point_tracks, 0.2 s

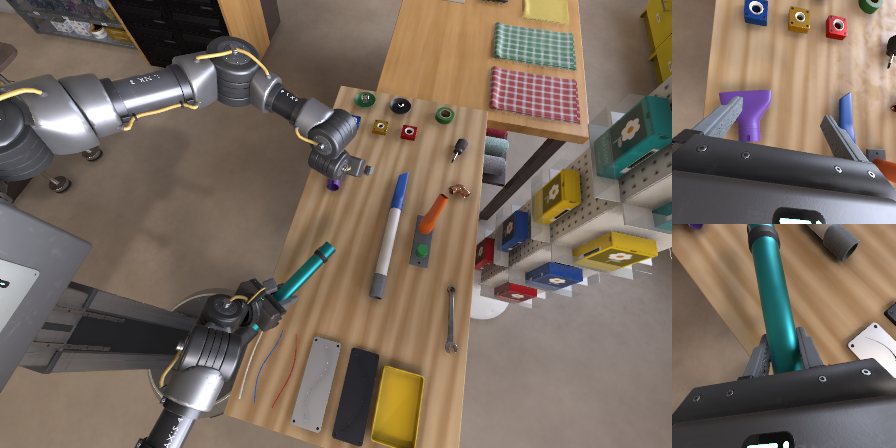R -124 174 757, 47 -3 88, 72 59 -36, 34. L 46 -176 894, 30 -14 94, 91 34 -24, 110. Camera 1697, -2 -41 -91
0: (250.7, 306.3, 0.652)
1: (278.0, 285.7, 0.767)
2: (292.5, 300.5, 0.748)
10: (338.9, 161.1, 0.781)
11: (371.3, 169.6, 0.879)
12: (330.5, 156.7, 0.910)

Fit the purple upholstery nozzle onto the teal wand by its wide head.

0: (250.5, 306.2, 0.651)
1: (282.4, 290.2, 0.761)
2: (287.7, 295.7, 0.754)
10: (334.5, 153.9, 0.789)
11: (363.0, 161.2, 0.897)
12: (320.7, 153.4, 0.915)
